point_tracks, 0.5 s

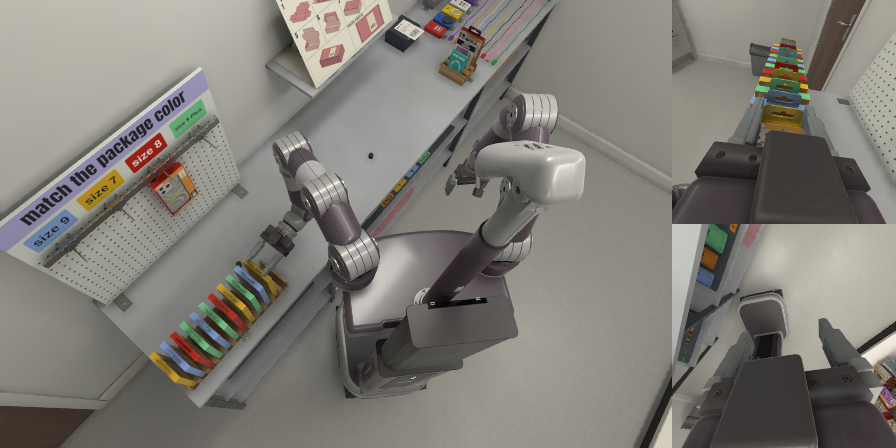R 420 -116 1406, -2 42 91, 99 -9 7, 94. L -239 126 1292, -62 77 -16, -78 -58 25, 55. Base. Camera 1435, 2 -42 -91
0: (473.9, 168.6, 1.297)
1: (445.5, 189.5, 1.402)
2: (479.1, 186.5, 1.409)
10: (281.5, 234.0, 1.311)
11: (247.1, 257.0, 1.301)
12: (265.2, 272.0, 1.282)
base: (0.000, 0.000, 0.000)

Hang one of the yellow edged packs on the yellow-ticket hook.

0: (473.9, 168.6, 1.296)
1: (445.5, 189.5, 1.402)
2: (479.2, 186.6, 1.409)
10: (268.7, 213.7, 1.235)
11: (232.4, 238.3, 1.225)
12: (250.7, 253.3, 1.207)
